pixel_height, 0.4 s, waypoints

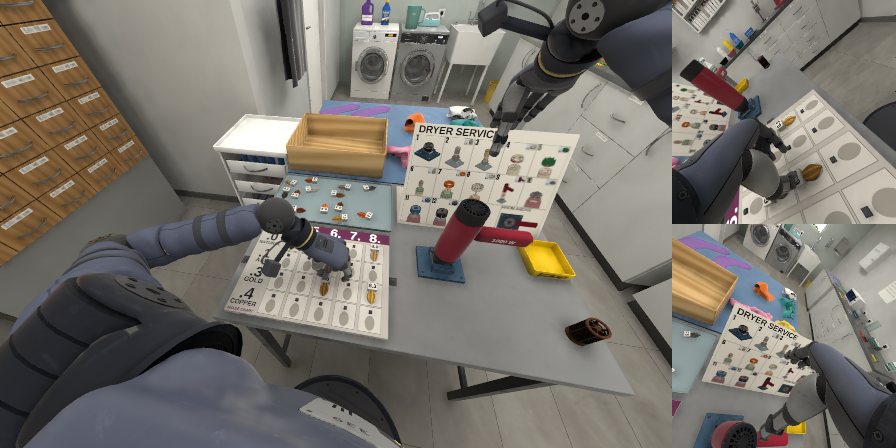R 306 208 408, 0 100 0, 46 0 89, 96, tips 15 -12 123, 21 106 124, 4 106 125, -13 107 122, -28 104 102. L -4 508 270, 7 100 0, -98 7 16, 19, tips 15 -23 124, 15 -71 125, 6 -43 74, -10 -40 66, -22 -40 59. Base. Head 27 49. Camera 550, 0 75 66, 100 0 0

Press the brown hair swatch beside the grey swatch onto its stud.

R496134341500500500500 L333279026499500500501t500501501i500501500m500500499r500500499l500500500 B500500500 E500500
